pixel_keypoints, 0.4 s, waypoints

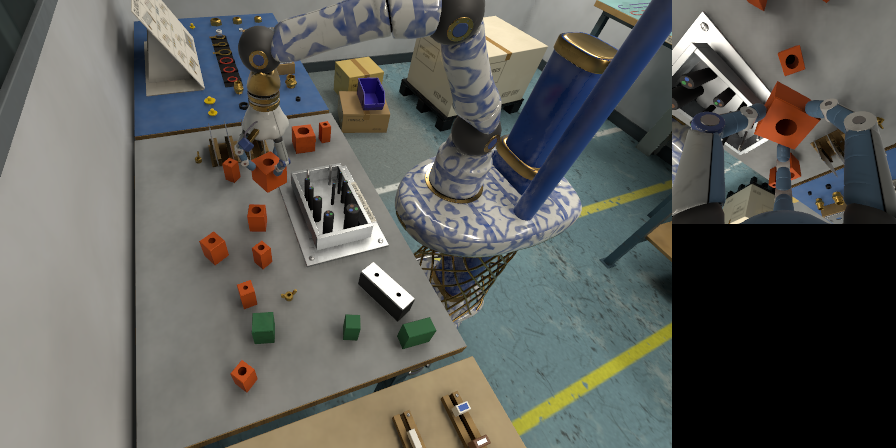R -151 -137 807, -9 64 77, -68 -60 42, 57, tips 0 -31 145, 32 17 146, -36 20 146. Base. Camera 705, 7 -64 -77

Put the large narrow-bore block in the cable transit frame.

R500386462500466463491437470t500507497i486496496m514495497 B500500500
